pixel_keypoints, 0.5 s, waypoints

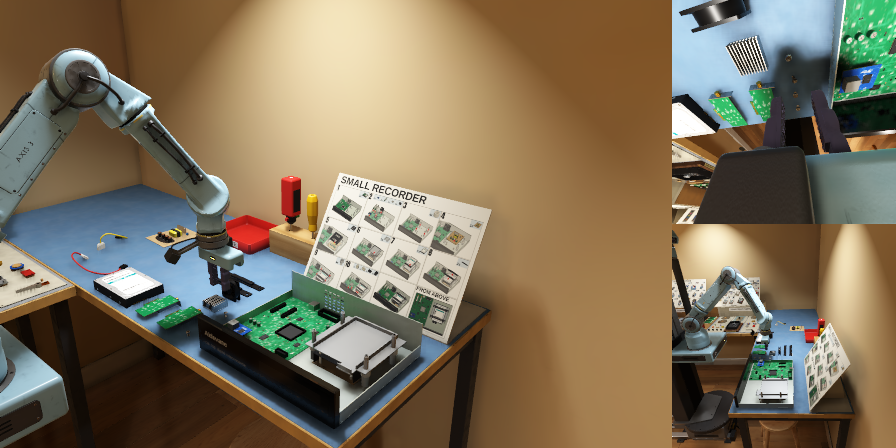R -266 124 1198, -1 93 37, 77 24 -59, 28. Base. Camera 656, 2 -93 -37

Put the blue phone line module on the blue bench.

R388524440384596443399607442 B500500500
